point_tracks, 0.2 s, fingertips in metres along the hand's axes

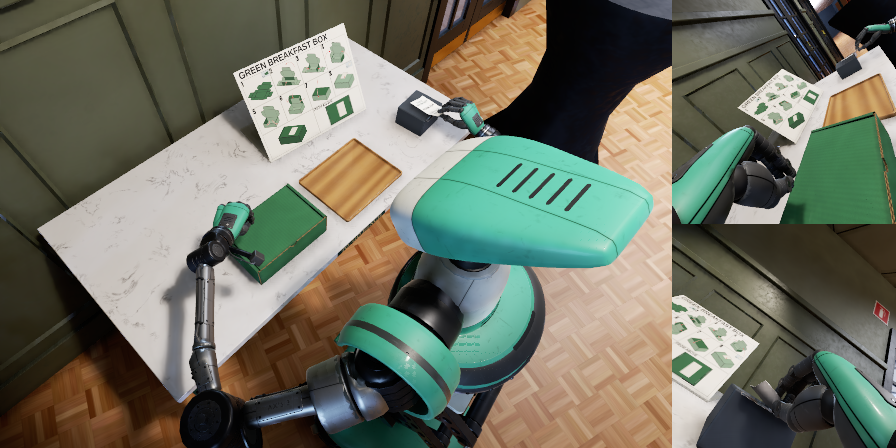R 360 -373 1421, -72 -30 62, -27 -71 -65, 0, tips 16 41 124, 21 57 125, 5 52 124, -13 56 122, -27 70 109. L -226 -3 1085, 5 13 99, -19 97 -12, 0, tips 14 -43 123, 22 -52 126, 4 -53 125, -12 -51 122, -27 -53 110. Base. Camera 1864, 3 -53 -85
0: (474.7, 117.5, 1.347)
1: (442.0, 115.0, 1.428)
2: (441.3, 109.8, 1.415)
3 thumb: (0.016, 0.041, 0.124)
4 index: (0.021, 0.057, 0.125)
5 middle: (0.005, 0.052, 0.124)
6 ring: (-0.013, 0.056, 0.122)
7 little: (-0.027, 0.070, 0.109)
10: (233.6, 214.7, 0.967)
11: (246.4, 225.6, 1.084)
12: (248.1, 218.1, 1.087)
13 thumb: (0.014, -0.043, 0.123)
14 index: (0.022, -0.052, 0.126)
15 middle: (0.004, -0.053, 0.125)
16 ring: (-0.012, -0.051, 0.122)
17 little: (-0.027, -0.053, 0.110)
base: (0.000, 0.000, 0.000)

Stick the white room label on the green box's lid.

0: (477.5, 114.6, 1.333)
1: (444.2, 112.2, 1.414)
2: (443.6, 106.9, 1.401)
3 thumb: (0.015, 0.046, 0.122)
4 index: (0.021, 0.053, 0.124)
5 middle: (0.004, 0.048, 0.121)
6 ring: (-0.013, 0.055, 0.122)
10: (233.8, 214.7, 0.966)
11: (246.4, 225.7, 1.084)
12: (248.1, 218.1, 1.086)
13 thumb: (0.015, -0.046, 0.123)
14 index: (0.021, -0.049, 0.125)
